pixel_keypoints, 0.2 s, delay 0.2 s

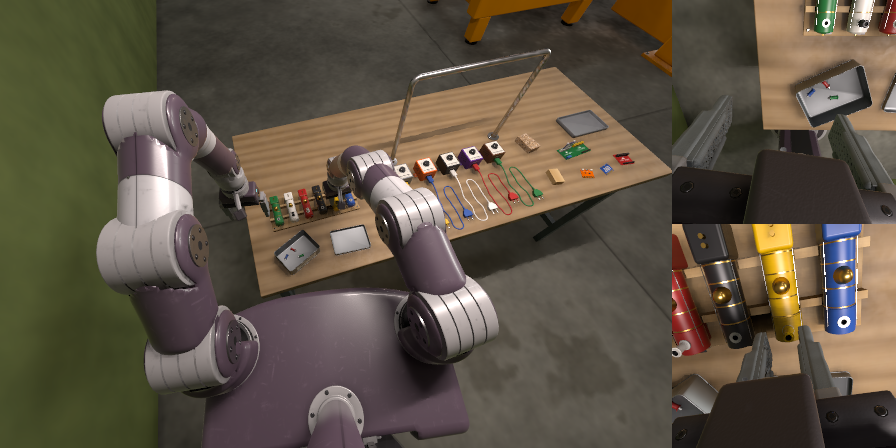R 0 -92 1043, -4 37 93, 95 -28 15, 28. L -263 -33 833, 0 48 88, 99 -11 6, 94. Camera 957, 0 -47 -88

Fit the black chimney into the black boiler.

R479447477473472479485465482 L401448500432479500394485500
